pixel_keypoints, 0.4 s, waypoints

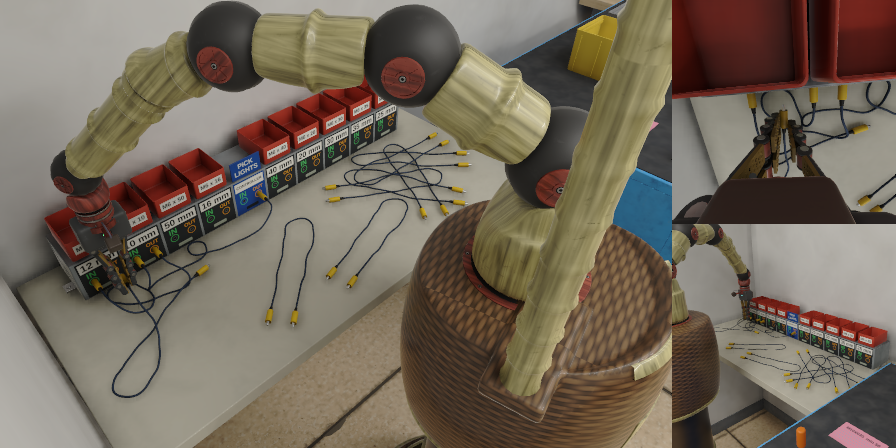R -436 115 1102, 3 74 68, 77 -44 45, 11. Base. Camera 883, -2 -74 -68

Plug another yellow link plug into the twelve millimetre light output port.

R270517514283583515292575511 B500500500
